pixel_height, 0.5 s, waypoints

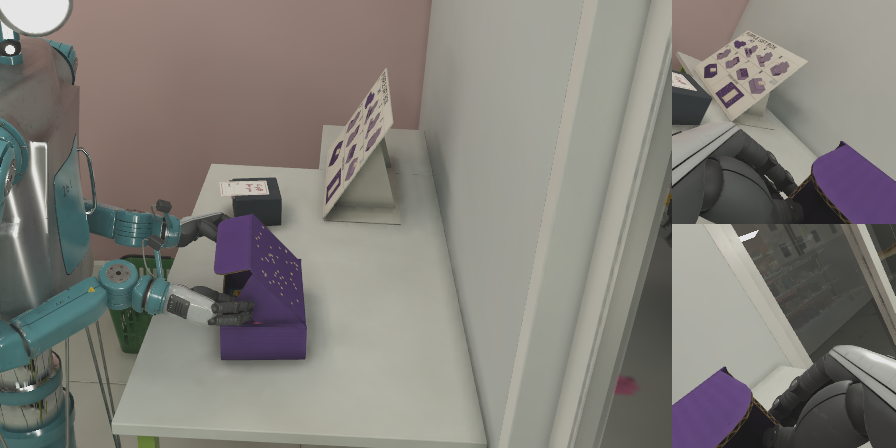R -123 816 1199, 82 29 50, 53 -2 -85, 0, tips 14 39 124, 21 54 126, 6 54 127. L -143 815 1419, 89 29 -34, -36 1 -93, 0, tips 13 -41 124, 20 -55 125, 2 -55 125. Base. Camera 933, 2 47 88, 100 -5 0

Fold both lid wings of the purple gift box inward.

R244307111500516504501t506521491i498483492m499489494 L245245111499503503500t501492497i500506498m502503498 B500500500
